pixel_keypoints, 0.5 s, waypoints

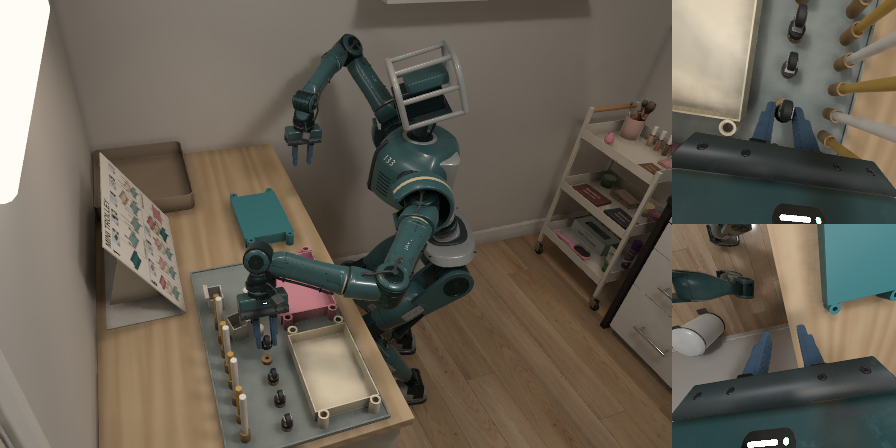R -112 -207 1723, -8 79 61, -93 16 -32, 36. L -163 274 1228, 5 96 28, -95 13 -29, 25. Base. Camera 1049, 7 -79 -61

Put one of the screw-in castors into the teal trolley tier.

R467355500 L427524578417590581424593568 B500500500
